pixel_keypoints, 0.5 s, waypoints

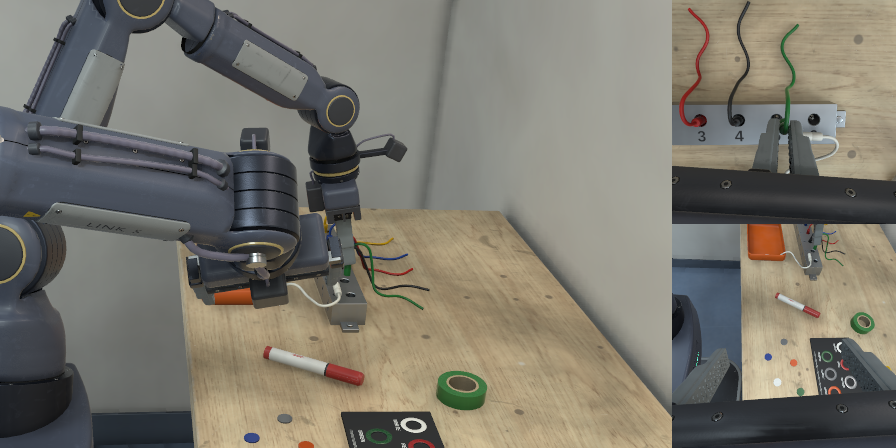R -65 57 998, -1 32 95, 99 -15 6, 110. L 16 42 1461, 12 91 40, 9 39 -91, 9. Camera 682, 9 -92 -39

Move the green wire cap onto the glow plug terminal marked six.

R426531500367601500498570500 L504449479515571482513561477
